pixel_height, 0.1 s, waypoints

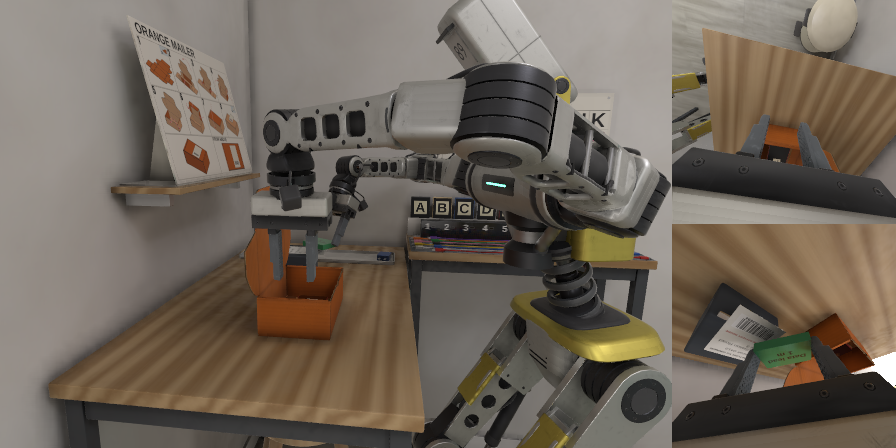R -29 233 1055, -32 87 -38, 76 0 -65, 70. L -62 187 612, 1 100 9, -99 0 14, 40. Base. Camera 349, 0 18 98, 100 -1 0

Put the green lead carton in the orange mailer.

R328242116500478500490 L293271161 B500500500
